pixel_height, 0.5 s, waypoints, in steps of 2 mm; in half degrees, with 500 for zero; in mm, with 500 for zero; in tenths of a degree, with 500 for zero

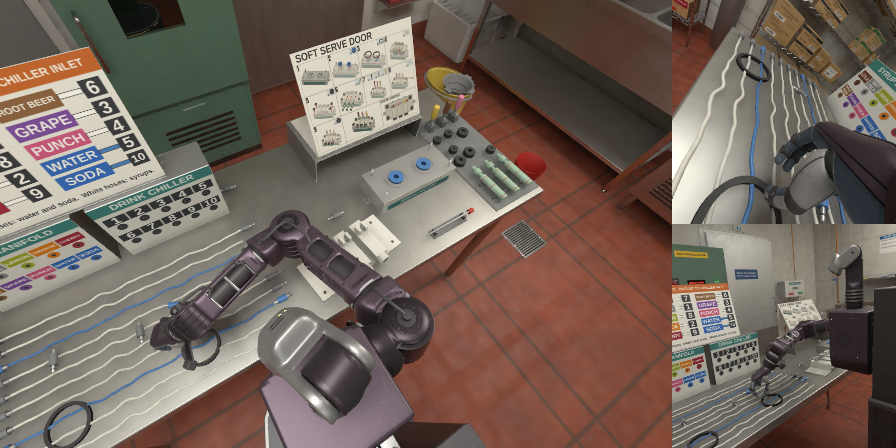R -354 833 153, 0 100 0, -100 0 -2, 24, tips 13 21 104, 20 58 105, 5 58 105, -8 34 56, -18 33 50. Base. Camera 1703, 3 86 52, 100 -4 0

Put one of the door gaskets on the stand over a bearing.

R182345416500500500501t500499499i500500500m500500500r500500500l501500501 B500500500
